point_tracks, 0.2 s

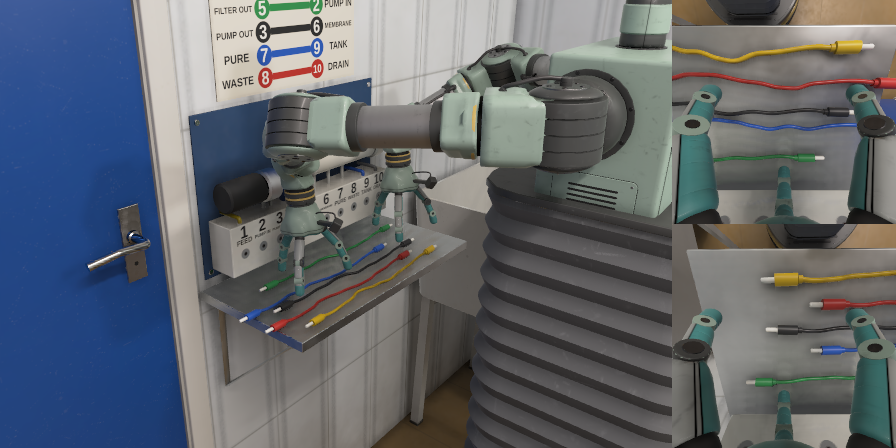R 162 2 1486, 10 95 31, -94 19 -27, 142, tips 0 -82 147, 71 41 147, -71 41 146. L -54 99 1257, 10 95 31, -20 32 -93, 142, tips 0 82 147, 71 -41 147, -71 -41 147. Base. Camera 628, -1 -92 -39
0: (398.3, 176.1, 1.449)
1: (431.7, 217.8, 1.508)
2: (370.7, 230.4, 1.464)
3: (0.000, -0.082, 0.147)
4: (0.071, 0.041, 0.147)
5: (-0.071, 0.041, 0.146)
10: (301.7, 216.0, 1.220)
11: (298.8, 288.1, 1.182)
12: (317.5, 256.6, 1.332)
13: (0.000, 0.082, 0.147)
14: (0.071, -0.041, 0.147)
15: (-0.071, -0.041, 0.147)
base: (0.000, 0.000, 0.000)

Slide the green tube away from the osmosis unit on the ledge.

0: (397.3, 180.6, 1.454)
1: (430.6, 222.0, 1.513)
2: (369.8, 234.7, 1.469)
5: (-0.071, 0.041, 0.147)
10: (302.3, 221.6, 1.223)
11: (299.4, 293.7, 1.185)
12: (317.9, 261.7, 1.335)
15: (-0.071, -0.040, 0.147)
